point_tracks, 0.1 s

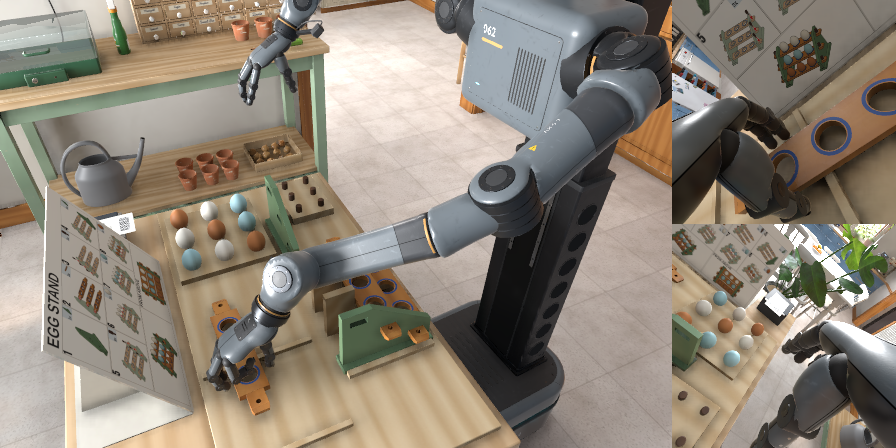R -159 -318 1220, 2 77 63, -89 30 -34, 96, tips 17 -13 122, 29 106 123, 6 107 125, -18 107 121. L -161 262 902, 7 81 59, 90 -30 31, 67, tips 16 -5 124, 27 -89 125, 6 -89 125, -13 -40 66. Base. Camera 812, -2 -77 -63
0: (264.2, 42.5, 1.143)
1: (291.6, 87.0, 1.239)
2: (246.9, 97.2, 1.200)
3: (0.017, -0.013, 0.122)
4: (0.029, 0.106, 0.123)
5: (0.006, 0.107, 0.125)
6: (-0.018, 0.107, 0.121)
10: (232.9, 322.7, 0.832)
11: (268.4, 359.3, 0.916)
12: (221.9, 378.5, 0.889)
13: (0.016, -0.005, 0.124)
14: (0.027, -0.089, 0.125)
15: (0.006, -0.089, 0.125)
16: (-0.013, -0.040, 0.066)
base: (0.000, 0.000, 0.000)

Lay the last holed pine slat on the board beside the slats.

0: (264.3, 42.4, 1.143)
1: (291.7, 86.9, 1.239)
2: (247.0, 97.1, 1.200)
10: (233.7, 323.7, 0.833)
11: (268.9, 360.4, 0.917)
12: (222.5, 379.5, 0.890)
